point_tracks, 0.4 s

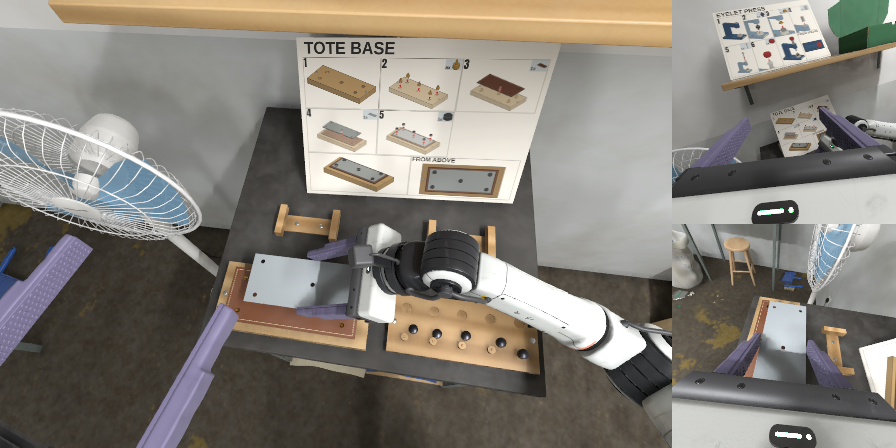R -40 98 619, -67 21 71, 15 -90 40, 85. L -148 49 286, 39 -82 42, 92 36 -16, 128. Base. Camera 691, -8 -42 -90
0: (363.0, 273.8, 0.534)
1: (304.9, 313.3, 0.598)
2: (316.1, 252.1, 0.640)
10: (25.3, 455.0, 0.235)
11: (225.7, 325.1, 0.273)
12: (64.8, 250.6, 0.298)
base: (0.000, 0.000, 0.000)

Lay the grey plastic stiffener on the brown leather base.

0: (335.4, 291.2, 0.555)
1: (282.6, 324.3, 0.621)
2: (293.9, 269.7, 0.659)
10: (25.3, 455.1, 0.235)
11: (225.8, 325.4, 0.273)
12: (64.9, 250.6, 0.298)
